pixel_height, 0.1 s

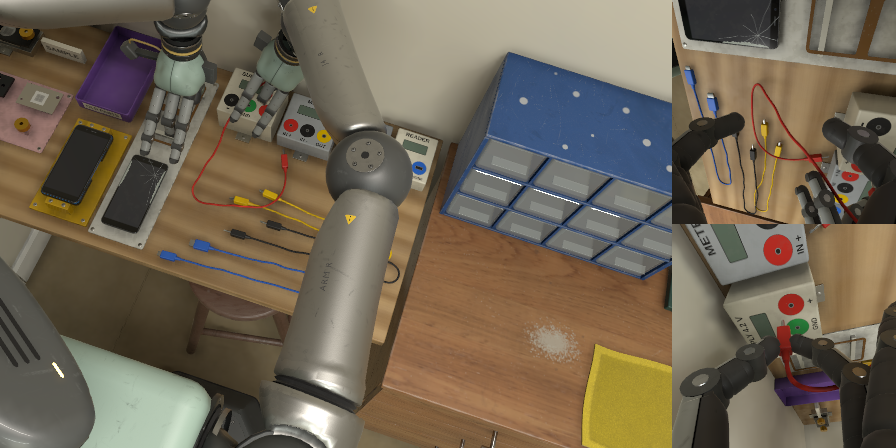R -30 998 656, -23 96 13, -48 0 -88, 5, tips 0 -12 143, 23 84 143, 0 11 146, -23 84 143. L -170 978 583, -7 98 -20, 30 21 93, 60, tips 0 39 137, 23 -102 129, 0 -38 138, -23 -96 135. Base. Camera 1126, 8 92 37, 100 -9 0

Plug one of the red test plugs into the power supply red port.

R270089127500500500495t500525486i500505496m500459472r500505496 L185114148500500500501t500501501i500500500m500500500r500496496 B500500500
